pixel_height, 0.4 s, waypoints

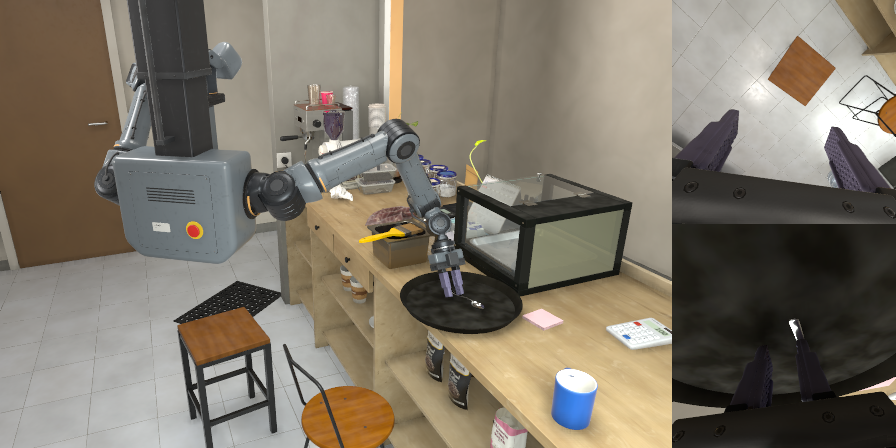R 340 767 1422, 18 86 -47, 94 -1 35, 28. L -619 413 1958, 7 100 3, 82 -4 -58, 94. Base. Camera 792, -1 36 93, 100 2 0

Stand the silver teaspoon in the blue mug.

R452282049500500501501 L171142380 B500500500
